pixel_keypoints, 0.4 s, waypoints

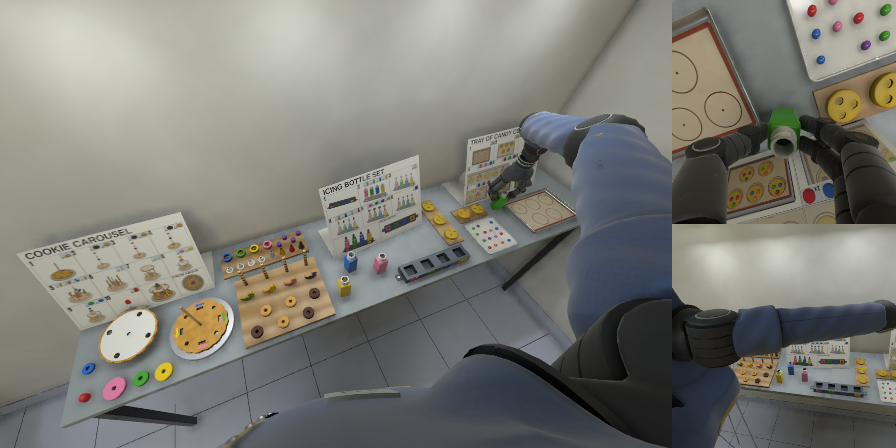R 729 -120 1156, 0 63 77, -100 -3 3, 34, tips 0 -29 177, 15 27 178, -15 27 178. Base. Head -15 50. Camera 883, 0 -63 -77

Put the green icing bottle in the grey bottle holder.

R677426498667457498659457498t500524490i500481493m500482494 B500501500 E501500
